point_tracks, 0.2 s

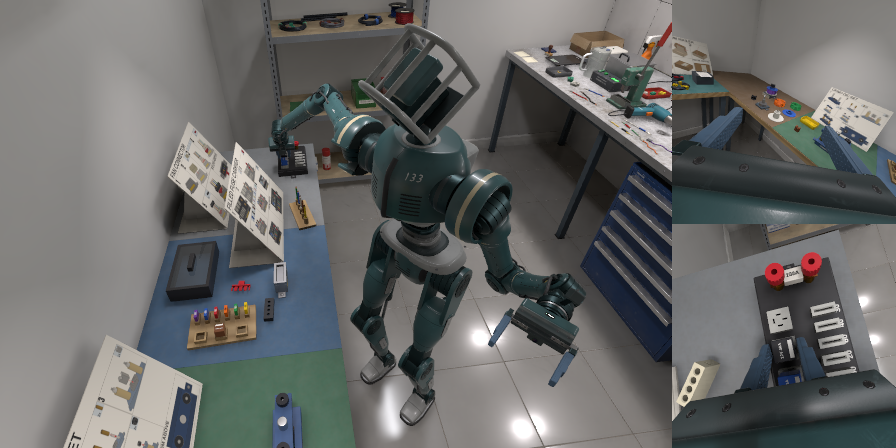R -241 -319 1859, -2 35 93, 99 -10 6, 36. L 361 261 778, -68 55 -49, -74 -46 50, 110. Base. Camera 1029, -4 -76 -65
0: (280.3, 139.7, 1.747)
1: (276.9, 154.4, 1.858)
2: (289.0, 153.4, 1.861)
10: (547.7, 316.6, 0.837)
11: (490.7, 337.7, 0.810)
12: (555.9, 379.7, 0.745)
base: (0.000, 0.000, 0.000)

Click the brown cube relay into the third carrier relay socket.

0: (280.4, 139.4, 1.748)
1: (277.1, 154.3, 1.858)
2: (289.2, 153.3, 1.862)
10: (547.7, 316.6, 0.837)
11: (490.7, 337.7, 0.811)
12: (555.9, 379.8, 0.746)
